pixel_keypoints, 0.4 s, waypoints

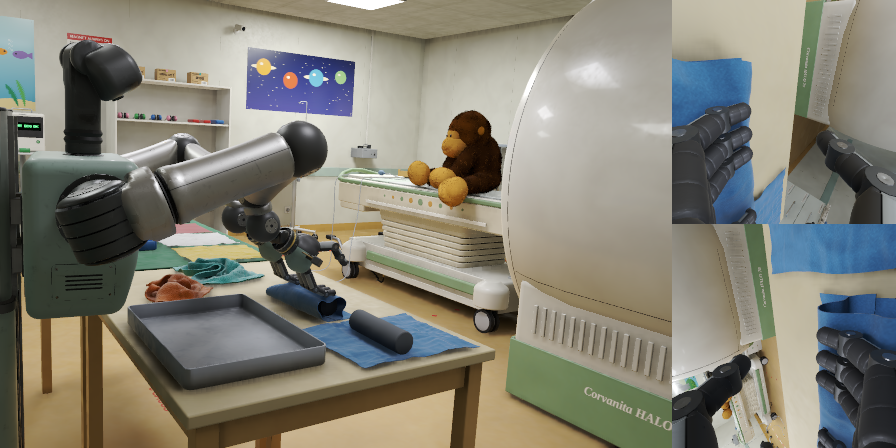R -6 124 1433, 67 52 53, -52 84 -17, 60, tips 0 -40 145, 23 38 147, 0 38 147, -23 38 147. L -82 107 1551, 67 53 52, 52 -84 17, 59, tips 0 40 145, 23 -38 147, 0 -37 146, -23 -37 146. Base. Camera 1233, 5 -99 -15

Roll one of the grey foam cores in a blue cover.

R465529502506558502483598495t500499500i500500500m500500500r500500500 L439517502477545502455581495t500500500i500500500m500498501r500499500 B500500500
